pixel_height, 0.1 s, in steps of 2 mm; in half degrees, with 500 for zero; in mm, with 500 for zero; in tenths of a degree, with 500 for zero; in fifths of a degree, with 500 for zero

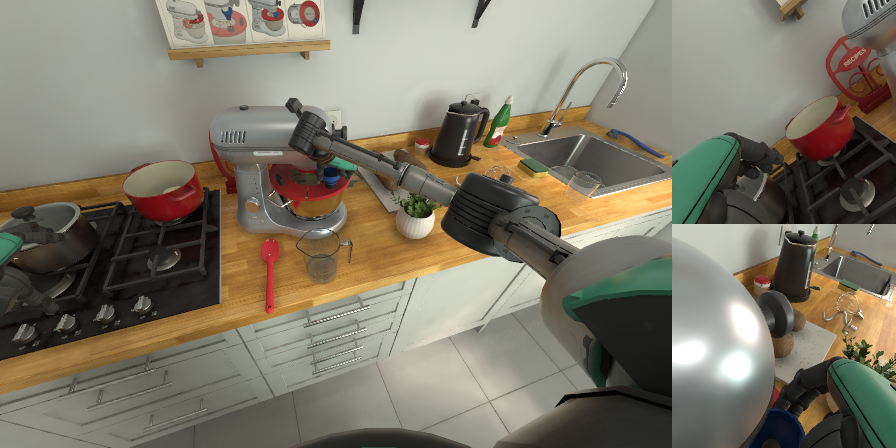R -8 390 610, -20 91 36, 87 -1 50, 48, tips 15 10 124, 23 73 125, 7 72 125, -10 43 56, -22 41 51. L -454 349 258, -11 90 41, 24 43 -87, 96, tips 15 12 123, 21 -106 124, 4 -106 125, -13 -107 122, -28 -104 102. Base. Head -21 43. Camera 1513, 0 69 73, 100 0 0

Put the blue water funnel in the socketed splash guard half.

R332172561500500500486t500501500i500499500m500499500r500500500l500500500 B500500500
